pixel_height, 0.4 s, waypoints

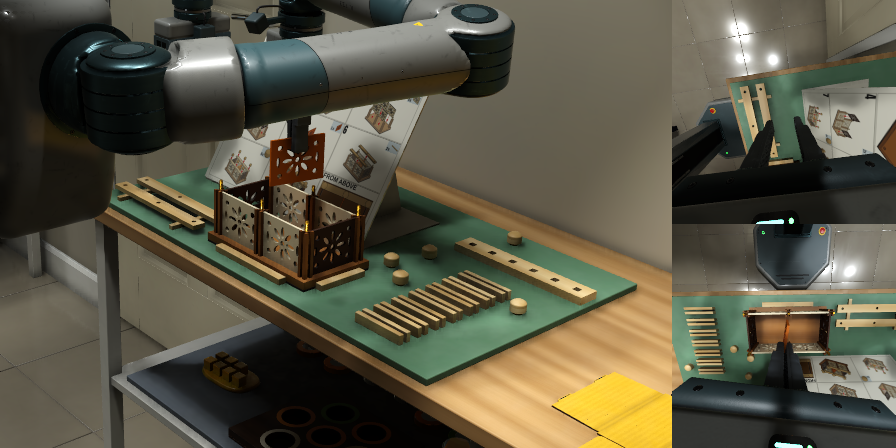R -34 544 1635, 0 100 -1, -54 1 84, 3. L -226 581 1902, 0 100 0, 74 0 67, 38. Camera 747, 2 38 92, 100 -5 0

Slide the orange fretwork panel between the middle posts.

R287174149501482500497 L192110166
